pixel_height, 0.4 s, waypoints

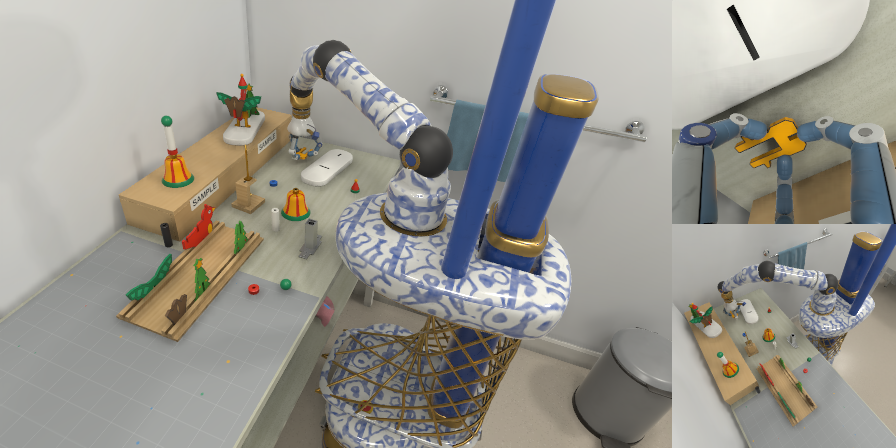R -81 739 1349, 0 100 0, -100 0 -8, 38, tips 0 -29 133, 21 12 132, -23 14 133. Base. Camera 766, 3 61 79, 100 -6 0

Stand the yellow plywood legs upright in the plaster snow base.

R300142086500494500485t500505497i496499499m505495497 B500500500
